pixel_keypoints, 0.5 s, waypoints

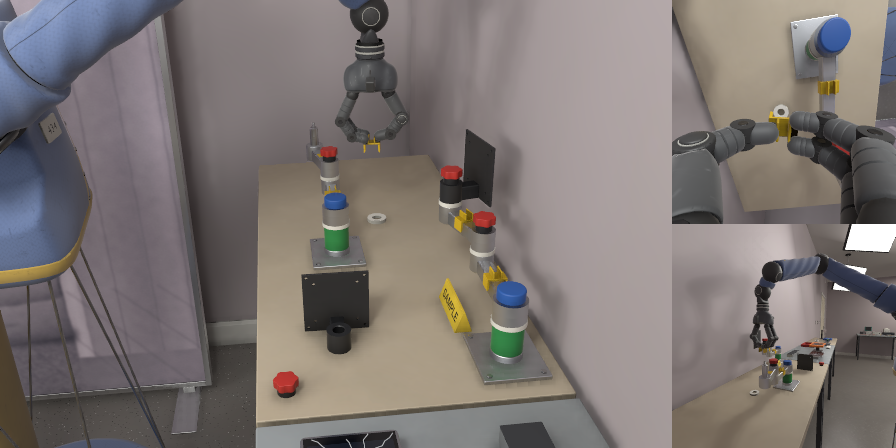R 76 -179 1495, 4 90 43, -99 -1 11, 10, tips 0 -17 157, 15 15 159, -15 15 159. Base. Camera 712, -3 -90 -44

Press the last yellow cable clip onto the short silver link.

R487272558494350557486353552t500512493i500489495m500490495 B500500500
